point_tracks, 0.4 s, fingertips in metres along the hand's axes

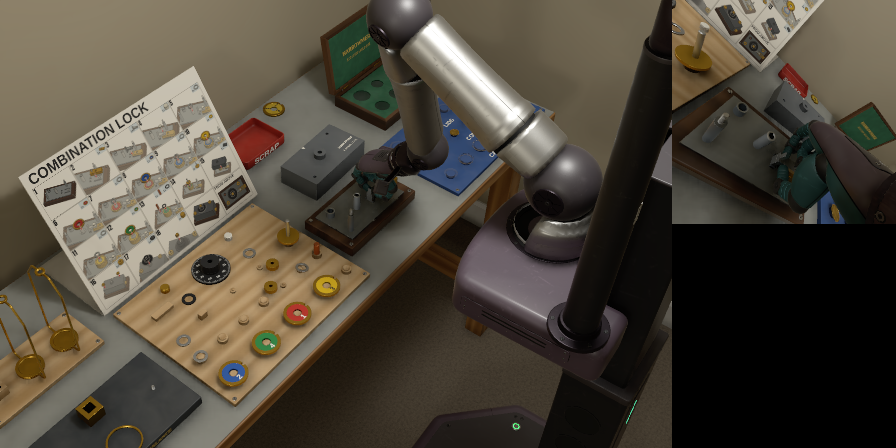R 78 -62 1805, 3 60 80, -76 -51 41, 3, tips 17 34 106, 19 58 108, 6 45 63, -10 43 56, -22 42 51. Base. Camera 1272, 0 -70 -71
0: (373.2, 154.5, 1.709)
1: (377.1, 195.6, 1.801)
2: (368.6, 190.1, 1.810)
3 thumb: (0.017, 0.034, 0.106)
4 index: (0.019, 0.058, 0.108)
5 middle: (0.006, 0.045, 0.063)
6 ring: (-0.010, 0.043, 0.056)
7 little: (-0.022, 0.042, 0.051)
base: (0.000, 0.000, 0.000)

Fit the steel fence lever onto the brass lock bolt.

0: (373.2, 154.5, 1.709)
1: (379.6, 197.1, 1.798)
2: (366.1, 188.4, 1.812)
3 thumb: (0.017, 0.026, 0.107)
4 index: (0.017, 0.068, 0.108)
5 middle: (0.006, 0.044, 0.068)
6 ring: (-0.010, 0.041, 0.060)
7 little: (-0.021, 0.040, 0.054)
